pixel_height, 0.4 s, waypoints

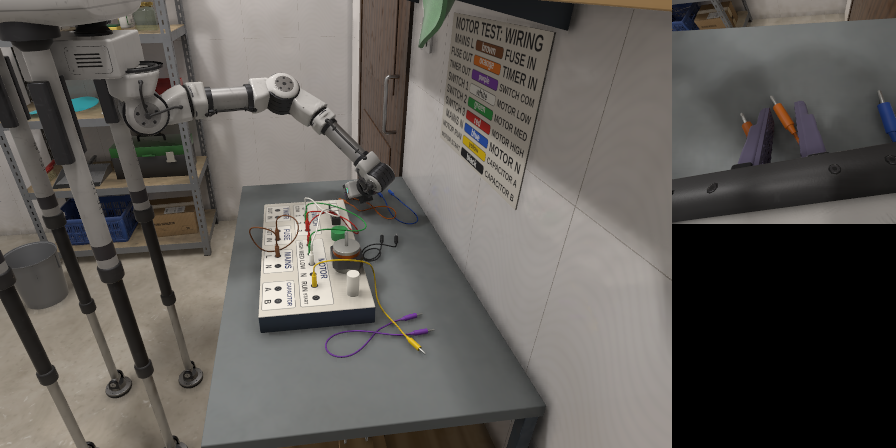R 46 618 1270, -32 59 74, 92 -1 40, 24. Base. Camera 636, -1 50 87, 100 1 0

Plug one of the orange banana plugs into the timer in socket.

R351194017500500500476 B500500500
